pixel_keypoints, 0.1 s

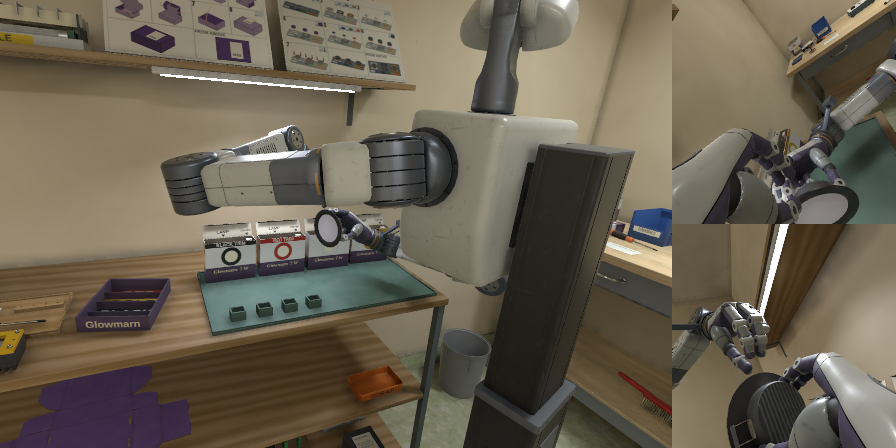R -10 10 1123, -71 17 -68, -51 -79 33, 64, tips 16 8 125, 24 87 125, 6 87 125, -10 43 56, -22 42 51. L -20 -65 1082, 10 88 46, -70 39 -59, 20, tips 15 -30 124, 23 -64 125, 7 -64 125, -10 -40 66, -21 -39 60. Camera 564, 7 -95 -31

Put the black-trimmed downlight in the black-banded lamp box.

R523493500502518502489490498t503544490i498476497m500477495r500500500l500500500 L487412506488476508496469504t500496500i500504500m500505500r500500500l500500500
